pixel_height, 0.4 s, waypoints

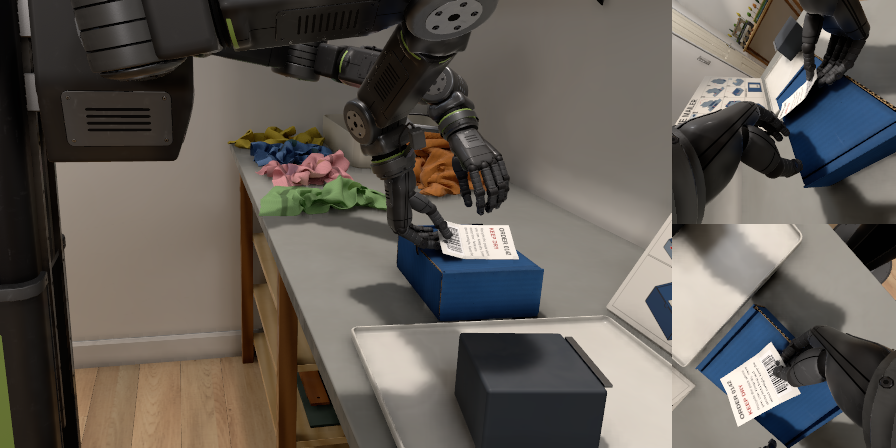R 166 293 951, 86 50 13, -47 86 -22, 0, tips 14 38 104, 17 52 104, 3 41 106, -10 42 103, -23 44 92. L 231 273 1056, 21 98 2, -28 4 96, 36, tips 13 -15 105, 17 -63 105, 3 -64 105, -11 -64 102, -23 -66 92. Base. Camera 390, 1 28 96, 100 -3 0

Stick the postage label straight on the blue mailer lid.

R444233097500500500501t497509496i500496499m501493496r500500500 L476203117t499500500m500500500r500500500l500500500 B500500500
